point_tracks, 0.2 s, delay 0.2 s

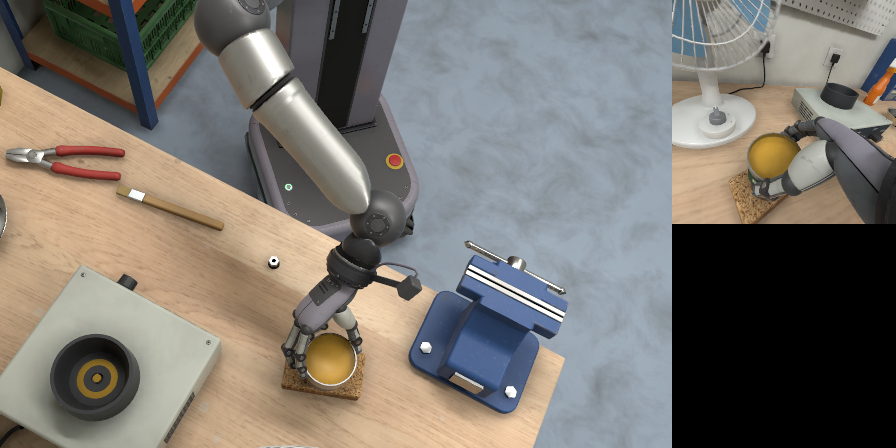R -10 175 930, 13 84 53, -92 30 -25, 64, tips 12 1 105, 20 78 105, 5 77 105, -8 36 47. Camera 1002, 11 -40 -91
0: (314.1, 283.6, 0.866)
1: (356.9, 345.0, 0.940)
2: (297.9, 367.3, 0.919)
3: (0.012, 0.001, 0.105)
4: (0.020, 0.078, 0.105)
5: (0.005, 0.077, 0.105)
6: (-0.008, 0.036, 0.047)

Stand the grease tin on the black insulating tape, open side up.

0: (314.2, 287.2, 0.878)
1: (351.3, 349.4, 0.950)
2: (303.4, 367.6, 0.933)
3: (0.014, 0.013, 0.106)
4: (0.019, 0.071, 0.106)
5: (0.005, 0.072, 0.105)
